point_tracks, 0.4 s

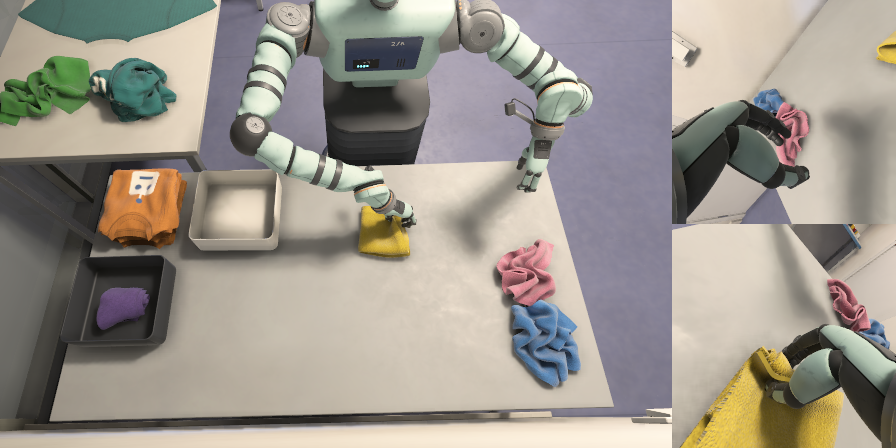R 163 -10 1118, -6 41 91, 99 16 -1, 23, tips 14 25 102, 18 59 104, 3 63 104. L 434 -112 961, 3 34 94, 6 -94 34, 39, tips 13 -14 104, 18 -65 105, 3 -65 105. Base. Camera 1797, -3 -42 -91
0: (404.3, 198.8, 1.009)
1: (387.1, 218.0, 1.118)
2: (402.7, 220.5, 1.118)
3: (0.014, 0.025, 0.102)
4: (0.018, 0.059, 0.104)
5: (0.003, 0.063, 0.104)
10: (543.0, 149.0, 0.849)
11: (519.2, 164.1, 0.971)
12: (521.4, 186.7, 0.951)
13: (0.013, -0.014, 0.104)
14: (0.018, -0.065, 0.105)
15: (0.003, -0.065, 0.105)
base: (0.000, 0.000, 0.000)

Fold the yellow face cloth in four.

0: (407.8, 199.3, 1.009)
1: (389.8, 218.6, 1.118)
2: (404.3, 221.0, 1.118)
3: (0.013, 0.024, 0.103)
4: (0.018, 0.057, 0.104)
5: (0.003, 0.058, 0.105)
10: (543.0, 149.1, 0.849)
11: (519.2, 164.1, 0.971)
12: (521.5, 186.8, 0.951)
13: (0.013, -0.013, 0.104)
14: (0.018, -0.066, 0.105)
